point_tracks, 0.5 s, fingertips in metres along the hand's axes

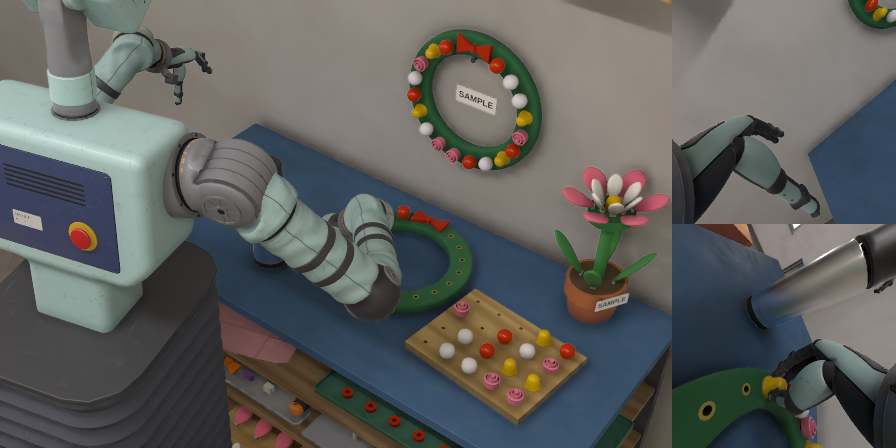R 2 42 2001, 13 53 84, -75 -50 43, 13, tips 11 25 104, 20 51 105, 4 52 105. L -294 -286 2027, 14 62 77, -53 71 -47, 81, tips 13 10 103, 18 -89 104, 3 -90 105. Base. Camera 2021, 0 -78 -63
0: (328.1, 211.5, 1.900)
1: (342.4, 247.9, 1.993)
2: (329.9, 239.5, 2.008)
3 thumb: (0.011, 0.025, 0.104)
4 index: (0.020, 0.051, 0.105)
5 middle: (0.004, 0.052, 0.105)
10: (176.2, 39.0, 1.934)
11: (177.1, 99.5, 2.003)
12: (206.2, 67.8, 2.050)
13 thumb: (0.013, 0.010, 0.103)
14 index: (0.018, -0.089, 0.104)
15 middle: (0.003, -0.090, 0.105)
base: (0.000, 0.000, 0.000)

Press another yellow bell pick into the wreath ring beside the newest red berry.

0: (328.2, 206.5, 1.892)
1: (343.5, 244.0, 1.983)
2: (328.9, 234.4, 2.000)
3 thumb: (0.011, 0.022, 0.103)
4 index: (0.020, 0.054, 0.104)
5 middle: (0.004, 0.056, 0.105)
10: (176.4, 39.0, 1.934)
11: (177.3, 99.5, 2.004)
12: (206.4, 67.9, 2.051)
